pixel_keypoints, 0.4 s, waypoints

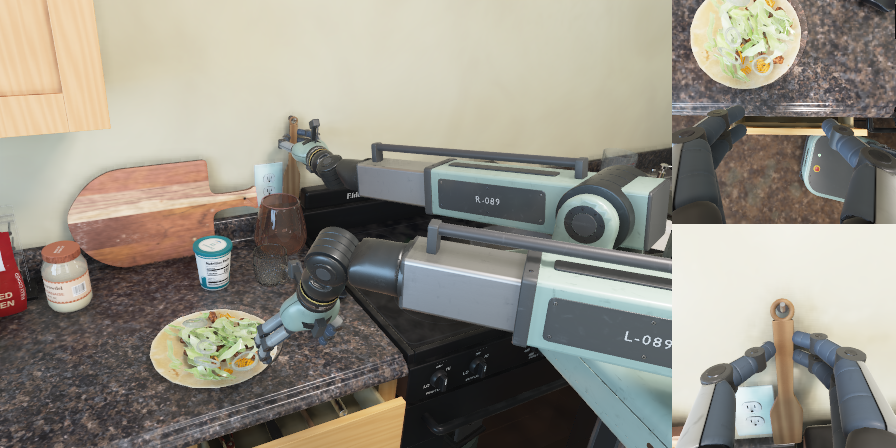R -107 -221 1399, -42 -44 80, 91 -14 40, 17, tips 0 -17 145, 12 17 146, -12 16 147. L -66 196 891, -25 63 73, 91 -11 41, 85, tips 0 52 145, 12 -51 147, -12 -50 146. Camera 707, 5 -89 -45

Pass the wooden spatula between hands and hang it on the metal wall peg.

R475394502454372504462371500t500508498i500493498m500493498 L475621500489669501427688499t500500500i500500500m500500500
